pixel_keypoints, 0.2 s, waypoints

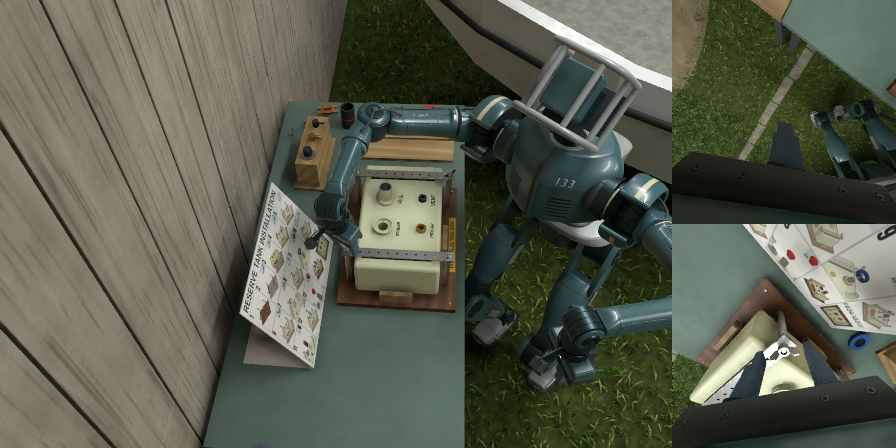R 27 58 1767, 20 47 86, -78 -45 43, 52. L 469 317 1376, 8 62 78, -21 -75 62, 0. Base. Camera 1593, -8 -62 -78

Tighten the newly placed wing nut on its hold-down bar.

R500499500520541499498521501 L734684500720717501726733498 B500500500
